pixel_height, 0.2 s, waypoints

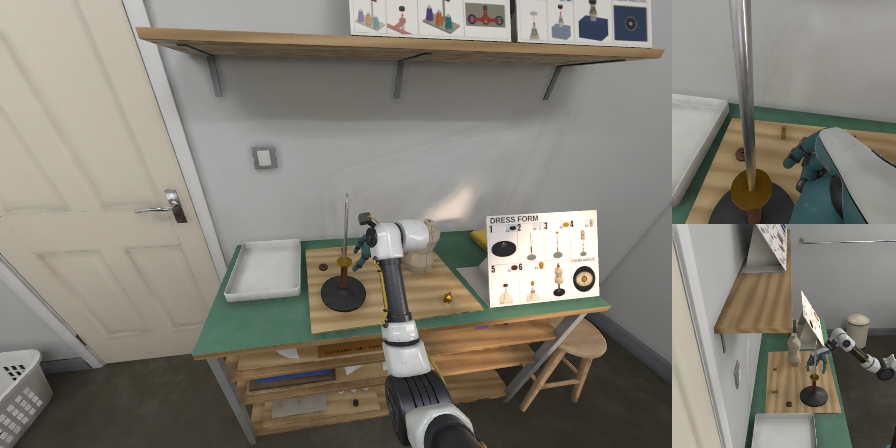R 68 443 540, -50 87 5, 10 0 100, 44, tips 15 6 124, 15 87 125, 6 43 74, -10 41 65, -22 39 58. Base. Camera 612, 1 51 86, 100 -1 0

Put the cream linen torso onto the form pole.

R361256175500500500500t500500500m500500500r500499500l501500502 B500500500
